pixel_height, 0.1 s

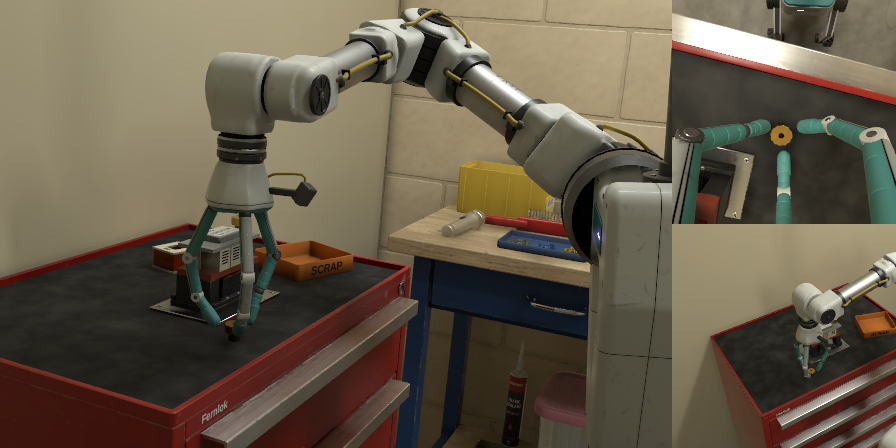R -102 364 1010, 0 100 0, -66 0 -75, 35, tips 0 -24 200, 21 12 199, -21 12 200. Base. Camera 392, 2 22 97, 100 -7 0

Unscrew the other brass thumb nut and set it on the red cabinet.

R234289064500537500499t500500500i499499500m500500500 B500500500
